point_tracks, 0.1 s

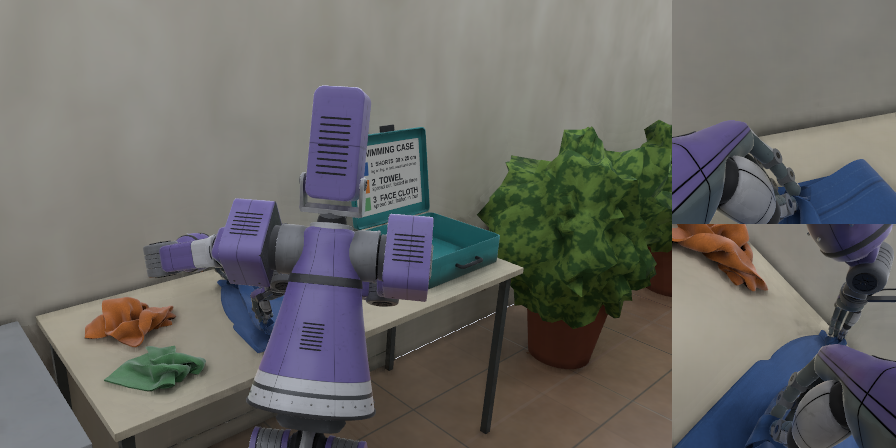R -210 284 1743, 7 89 46, -66 -30 69, 0, tips 17 44 122, 22 58 125, 5 60 125, -12 55 122. L -364 171 2065, 37 69 62, 64 29 -71, 0, tips 16 -45 122, 25 -57 126, 4 -54 124, -12 -50 122. Base. Camera 922, 3 -94 -33
0: (258.8, 284.7, 1.688)
1: (266.0, 320.1, 1.735)
2: (262.1, 317.2, 1.750)
3: (0.017, 0.044, 0.122)
4: (0.022, 0.058, 0.125)
5: (0.005, 0.060, 0.125)
6: (-0.012, 0.055, 0.122)
10: (214.5, 248.9, 1.991)
11: (233.0, 272.7, 2.058)
12: (230.0, 270.7, 2.072)
13: (0.016, -0.045, 0.122)
14: (0.025, -0.057, 0.126)
15: (0.004, -0.054, 0.124)
16: (-0.012, -0.050, 0.122)
base: (0.000, 0.000, 0.000)

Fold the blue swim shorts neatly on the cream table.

0: (255.1, 286.9, 1.678)
1: (266.1, 319.6, 1.735)
2: (262.0, 316.9, 1.748)
3: (0.019, 0.067, 0.110)
4: (0.020, 0.041, 0.118)
5: (0.005, 0.051, 0.121)
10: (211.8, 250.8, 1.987)
11: (232.7, 272.2, 2.057)
12: (229.8, 270.3, 2.071)
13: (0.019, -0.069, 0.109)
14: (0.020, -0.038, 0.117)
15: (0.004, -0.047, 0.120)
